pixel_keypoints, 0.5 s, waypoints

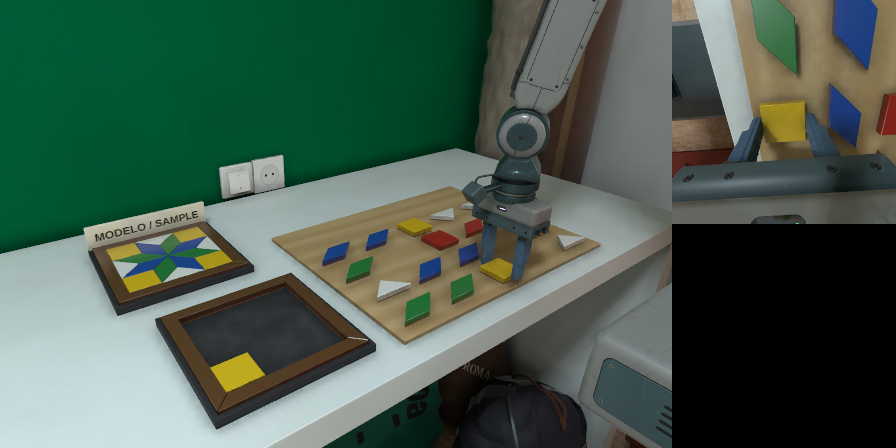R 276 66 786, 1 91 42, -58 -34 74, 49. Base. Camera 418, 0 -91 -42

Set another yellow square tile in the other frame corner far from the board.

R670444487677558490644535486 B500500500
